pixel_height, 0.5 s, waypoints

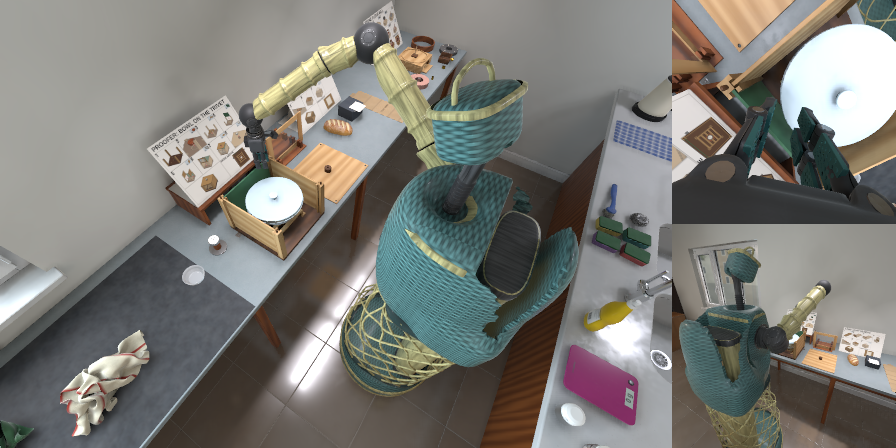R -294 956 958, 0 100 0, 6 0 -100, 31. Base. Camera 1237, 2 83 56, 100 -2 0

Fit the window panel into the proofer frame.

R273132275501444500503
